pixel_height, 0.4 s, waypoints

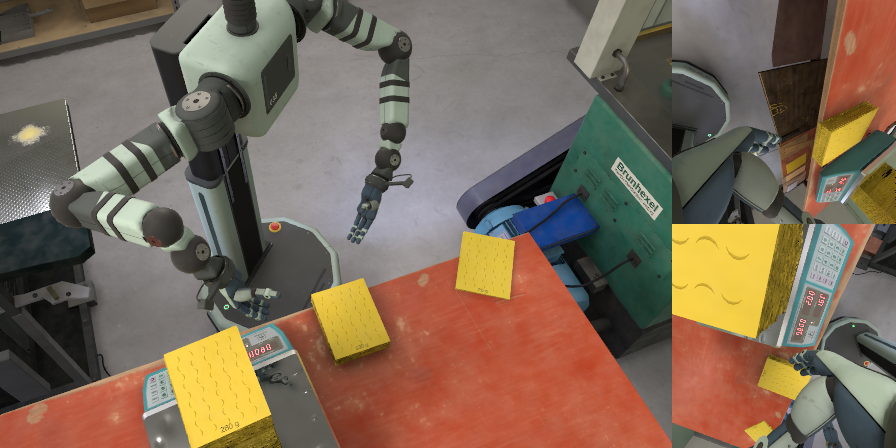R -128 1050 520, 94 31 -17, -30 95 10, 81, tips 13 -22 97, 17 100 97, 3 101 99, -11 101 96. L 55 1276 861, -46 -19 -87, 10 -98 16, 81, tips 13 19 99, 18 -96 101, 3 -98 101, -11 -98 98. Camera 1352, 0 83 56, 100 0 0

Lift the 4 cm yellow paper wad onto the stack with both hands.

R335334220505511531500t499500500i500500500m500499501r500500500 L358225076t501500500i500498498m500500500r500500500
